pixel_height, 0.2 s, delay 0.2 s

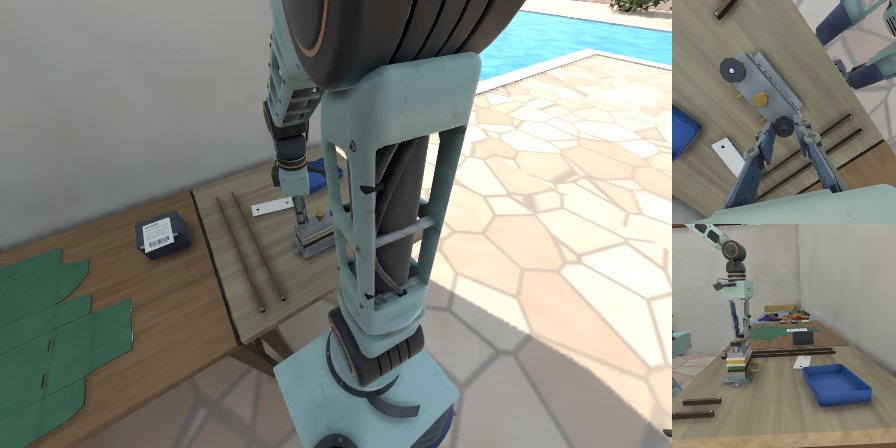R -96 477 418, 0 100 -1, 12 -1 -99, 33. Camera 625, 0 77 64, 100 0 0

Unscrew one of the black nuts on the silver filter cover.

R301216148500390501492
